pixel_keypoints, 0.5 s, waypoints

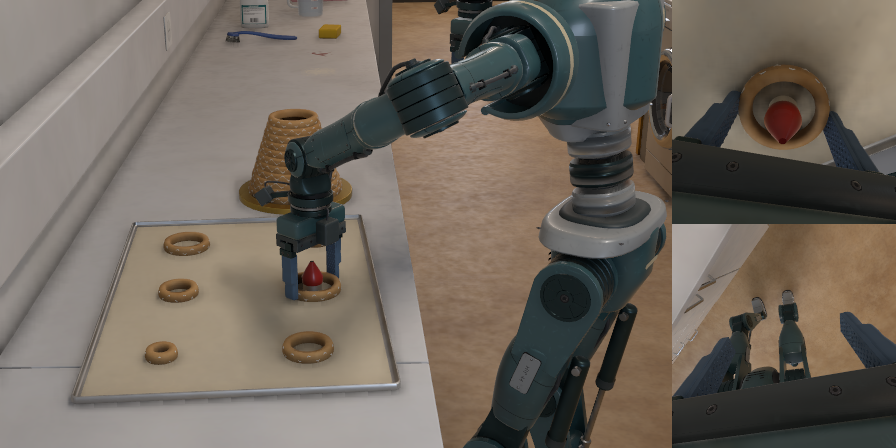R 273 -296 2001, 1 93 37, 57 -31 76, 110. L -37 92 1586, 1 93 37, 67 -28 69, 85. Base. Camera 689, -1 -93 -37

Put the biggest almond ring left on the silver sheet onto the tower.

R636190500 L473414490496509489452535491 B500500500
